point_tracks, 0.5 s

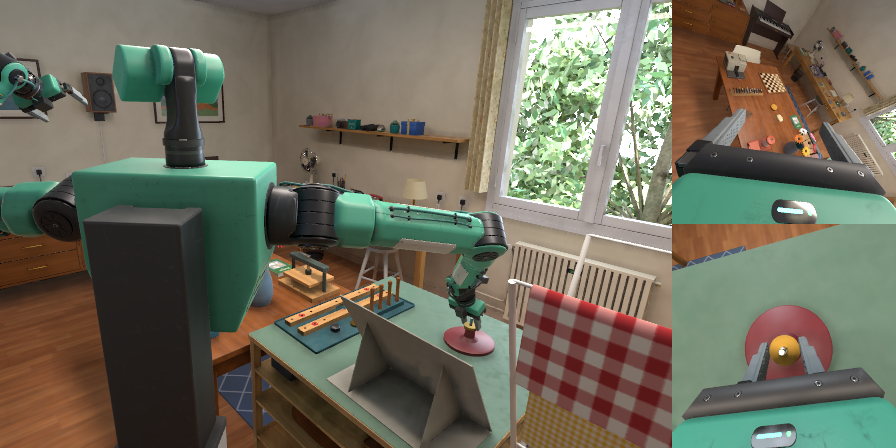R 463 340 1391, 34 76 55, 65 24 -72, 43. L -786 -332 1172, 3 16 99, 91 -42 4, 110. Base. Camera 786, 3 -96 -29
0: (464.6, 299.2, 1.324)
1: (462.1, 318.5, 1.413)
2: (478.5, 326.1, 1.368)
10: (30.8, 87.8, 1.054)
11: (83.7, 99.1, 1.175)
12: (41.5, 117.2, 1.169)
base: (0.000, 0.000, 0.000)

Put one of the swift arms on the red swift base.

0: (464.7, 298.4, 1.322)
1: (460.4, 317.2, 1.416)
2: (480.1, 326.5, 1.361)
10: (31.4, 87.7, 1.054)
11: (84.1, 99.0, 1.175)
12: (41.9, 117.1, 1.170)
